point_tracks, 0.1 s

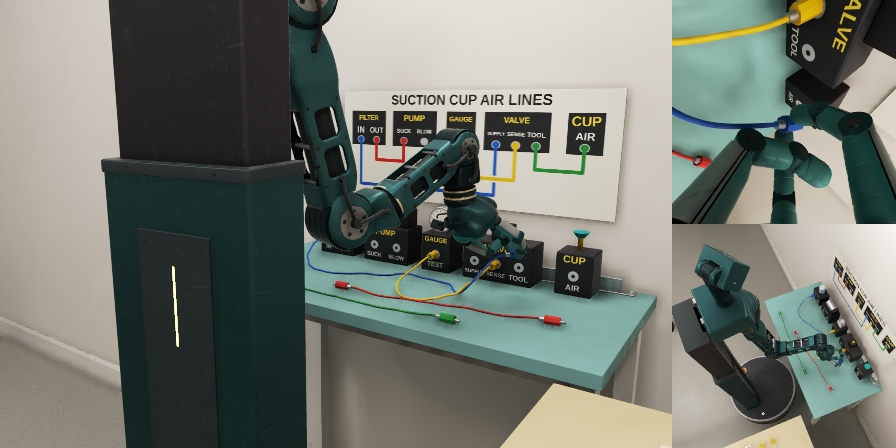R 334 58 1154, 72 60 34, 65 -76 -2, 23, tips 0 29 106, 14 8 150, -12 7 149. Base. Camera 376, 0 -98 -20
0: (469.5, 215.1, 1.113)
1: (503.0, 262.0, 1.154)
2: (517.8, 244.8, 1.153)
3: (0.000, 0.029, 0.106)
4: (0.014, 0.008, 0.150)
5: (-0.012, 0.007, 0.149)
base: (0.000, 0.000, 0.000)

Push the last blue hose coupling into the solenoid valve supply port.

0: (459.0, 214.1, 1.120)
1: (490.2, 255.7, 1.176)
2: (498.2, 244.1, 1.179)
3: (0.000, 0.029, 0.107)
4: (-0.003, -0.002, 0.140)
5: (0.003, -0.002, 0.139)
